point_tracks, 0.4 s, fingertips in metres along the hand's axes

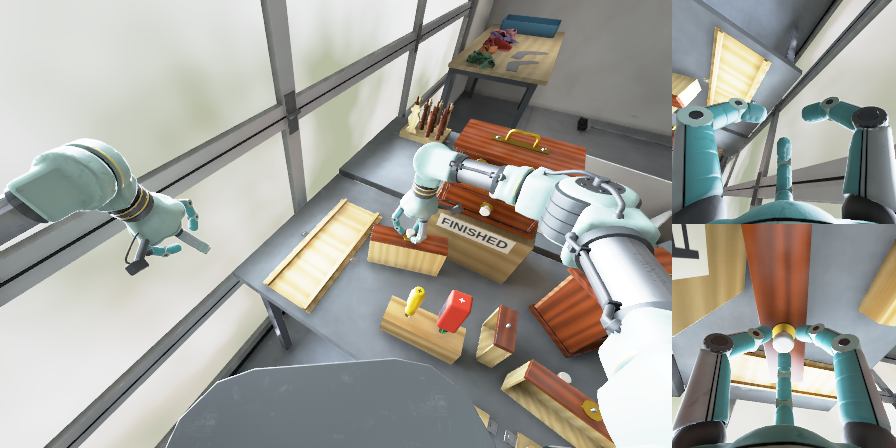R 214 22 772, 0 68 73, -75 49 -45, 32, tips 0 -24 146, 21 12 147, -20 12 147. L -301 37 569, 12 43 89, -85 51 -13, 43, tips 0 30 132, 26 -14 132, -25 -15 132. Base. Head -4 47. Camera 1509, 0 -68 -73
0: (419.8, 199.5, 0.684)
1: (415.6, 226.4, 0.783)
2: (404.3, 235.4, 0.760)
3 thumb: (0.000, -0.024, 0.146)
4 index: (0.021, 0.012, 0.147)
5 middle: (-0.020, 0.012, 0.147)
10: (149.7, 214.3, 0.462)
11: (177.7, 248.5, 0.565)
12: (205.4, 233.0, 0.573)
13 thumb: (0.000, 0.030, 0.132)
14 index: (0.026, -0.014, 0.132)
15 middle: (-0.025, -0.015, 0.132)
base: (0.000, 0.000, 0.000)
head: (-0.070, 0.820)

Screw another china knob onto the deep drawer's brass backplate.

0: (419.8, 199.4, 0.683)
1: (414.4, 227.2, 0.781)
2: (405.6, 234.2, 0.763)
3 thumb: (0.000, -0.014, 0.146)
4 index: (0.017, 0.010, 0.147)
5 middle: (-0.016, 0.009, 0.147)
10: (149.7, 214.4, 0.462)
11: (177.7, 248.5, 0.565)
12: (205.3, 233.1, 0.573)
head: (-0.071, 0.820)
